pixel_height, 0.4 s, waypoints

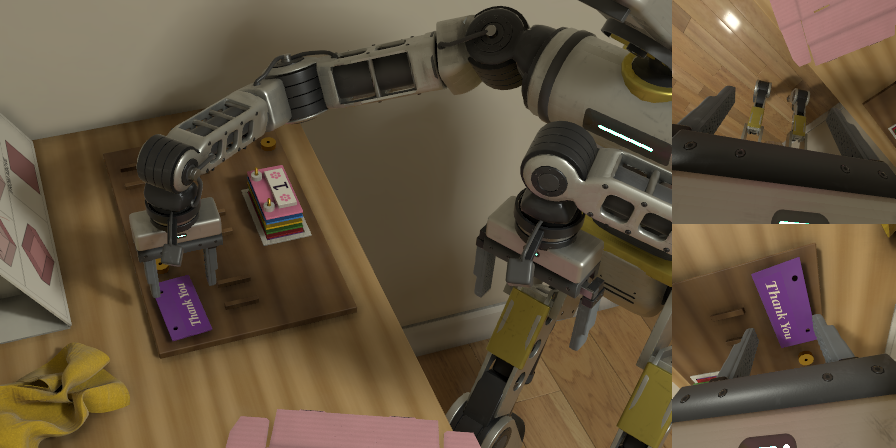R -194 1097 1059, 1 100 1, -95 1 -31, 66. L 221 891 821, 0 100 0, -77 0 63, 110. Base. Camera 1159, 1 68 73, 100 -1 0

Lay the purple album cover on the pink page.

R178288057499491500500 L529309268 B500500500
